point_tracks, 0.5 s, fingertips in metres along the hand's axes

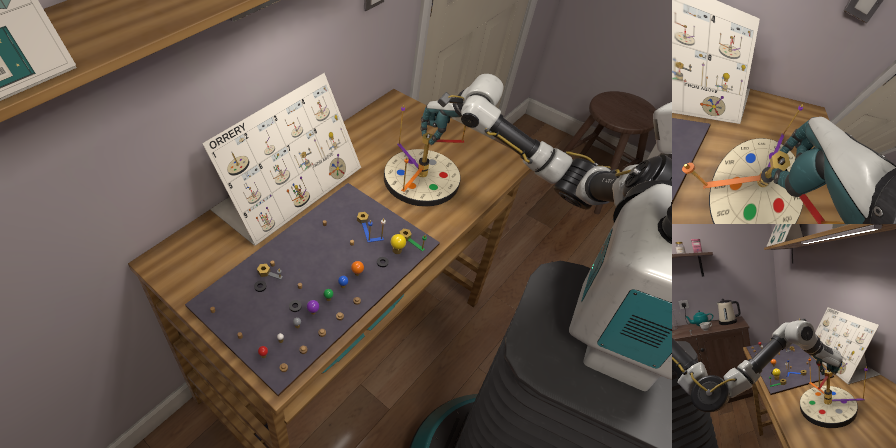R 254 -241 1478, -24 73 64, -45 -67 60, 11, tips 15 28 124, 15 65 125, 7 45 63, -10 42 56, -22 41 51. Base. Camera 1902, 0 -67 -75
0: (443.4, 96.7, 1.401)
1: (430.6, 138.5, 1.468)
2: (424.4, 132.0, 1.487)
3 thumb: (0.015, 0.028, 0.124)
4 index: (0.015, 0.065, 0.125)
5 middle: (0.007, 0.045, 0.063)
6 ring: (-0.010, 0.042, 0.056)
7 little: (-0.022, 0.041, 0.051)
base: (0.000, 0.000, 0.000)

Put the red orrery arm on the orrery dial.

0: (440.1, 115.6, 1.446)
1: (426.8, 154.1, 1.517)
2: (422.9, 149.9, 1.529)
3 thumb: (0.019, 0.063, 0.109)
4 index: (0.021, 0.033, 0.110)
6 ring: (-0.011, 0.042, 0.057)
7 little: (-0.021, 0.040, 0.052)
base: (0.000, 0.000, -0.001)
